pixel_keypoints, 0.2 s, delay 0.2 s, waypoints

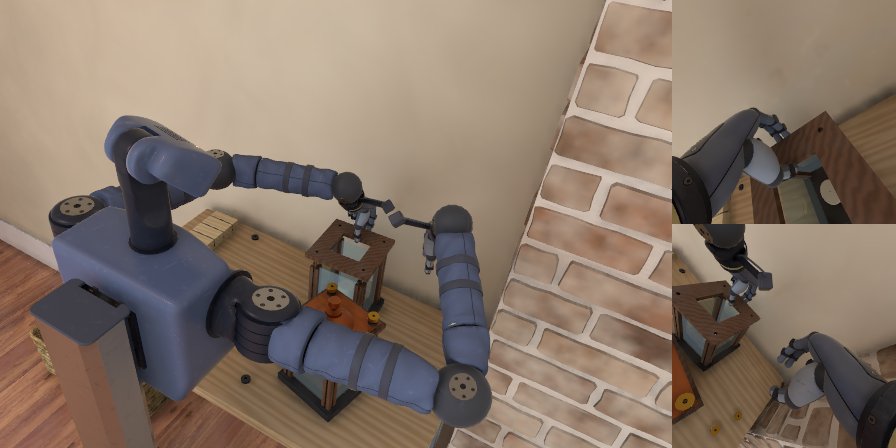R 205 79 1222, -6 76 65, 19 -63 75, 38, tips 15 21 124, 24 73 126, 6 74 126, -10 40 66, -21 39 59. L 70 23 1480, -8 80 60, -45 51 -73, 40, tips 15 -19 124, 23 -74 125, 6 -74 125, -10 -42 57, -21 -38 54. Base. Camera 1994, 7 -79 -61

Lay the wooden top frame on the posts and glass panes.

R602490500591567498592537502t500500500m501501500r500500500l501500499 L529466509520527512528514505t505461486i498520495m499518494r500500499l501501500 B500500500
